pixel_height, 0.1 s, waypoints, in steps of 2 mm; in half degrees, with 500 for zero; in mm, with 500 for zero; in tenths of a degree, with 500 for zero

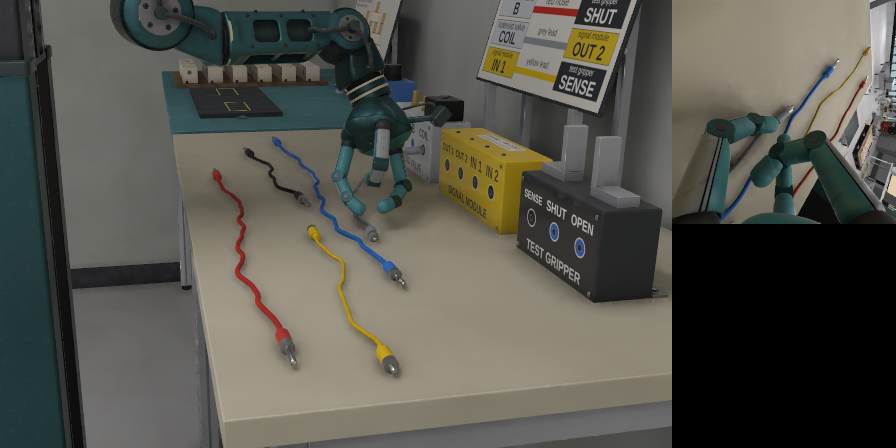R 53 284 1032, -4 75 -66, -75 -46 -48, 22, tips 0 -17 146, -19 -11 99, -17 10 153. Base. Camera 1145, 0 29 96, 100 -1 0

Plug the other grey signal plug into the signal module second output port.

R374197431500503500499t500499500i500500500m500501500 B500500500
